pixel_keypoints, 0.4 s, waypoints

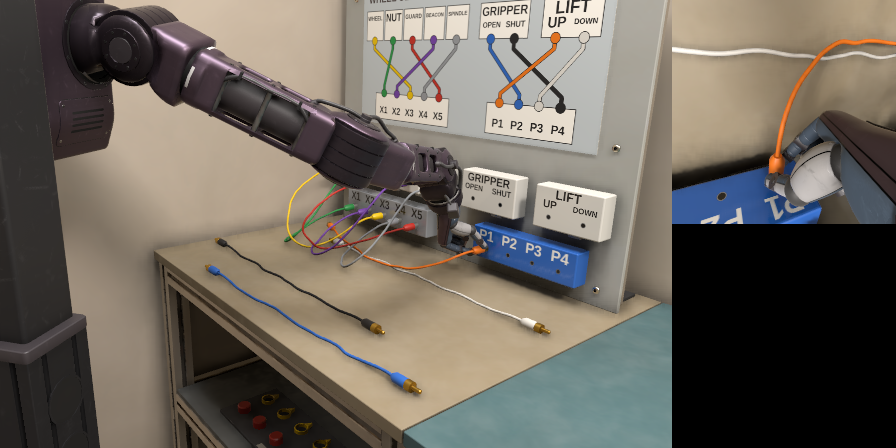R 271 44 1112, 87 42 26, -49 61 63, 2, tips 15 30 104, 13 51 105, 5 38 53, -9 36 47, -18 35 43. Base. Camera 408, 1 -96 -28

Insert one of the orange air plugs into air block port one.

R588493498644527497635540500t500497500i500503500m500500500r500499500l500500500
